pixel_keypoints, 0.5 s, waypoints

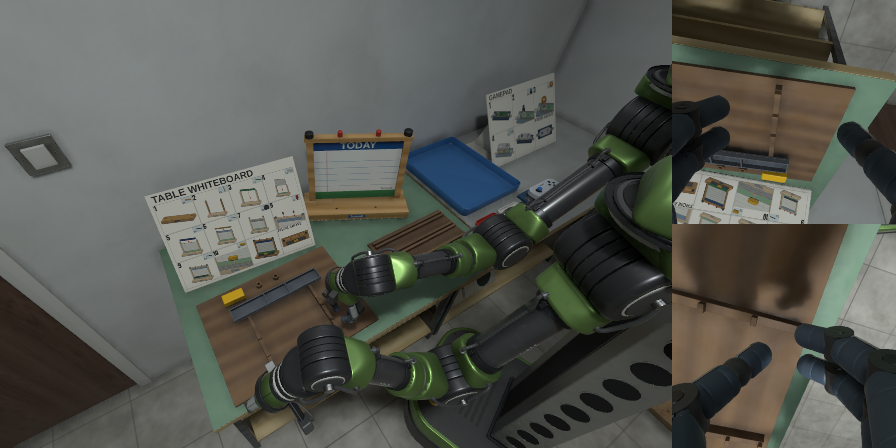R 15 220 849, -1 68 74, 80 45 -40, 16, tips 0 -17 146, 12 16 147, -12 16 146. L -111 321 670, -15 42 89, -83 44 -35, 72, tips 0 45 146, 12 -44 147, -12 -44 147. Base. Camera 874, 1 -68 -73

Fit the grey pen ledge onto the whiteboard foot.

R504592500498624500510636500t500500500i500499500m500500500 L441742501420764499463719502t500500500i500500500m500499500 B525590420
